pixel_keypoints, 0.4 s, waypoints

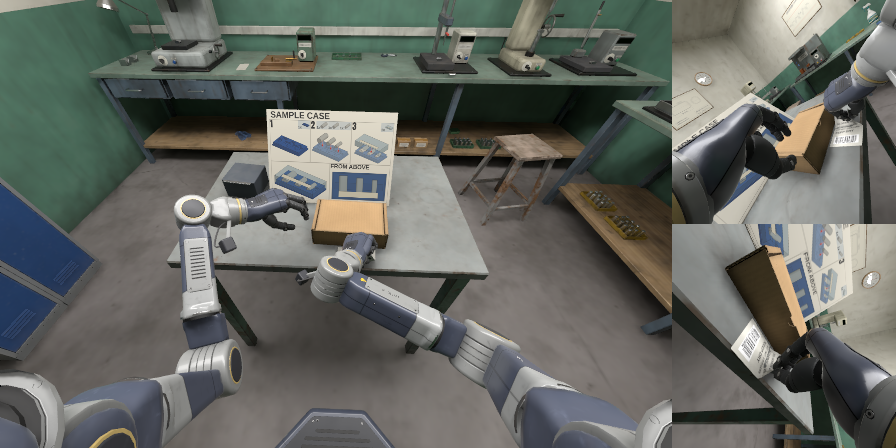R 83 93 686, 51 41 76, -1 -88 48, 0, tips 17 40 124, 24 49 125, 6 50 125, -10 42 57, -22 42 51. L -101 -9 647, 51 37 78, -72 67 16, 30, tips 15 -24 124, 24 -69 125, 7 -69 125, -10 -41 66, -21 -39 59. Base. Camera 593, 0 -68 -73

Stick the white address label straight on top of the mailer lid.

R497529508526554493525544494t504537480i494483491m498483489r501499501l500500500 L427463497455502497466486499t500500500i499500500m500500500r500500500l500500500 B500500500
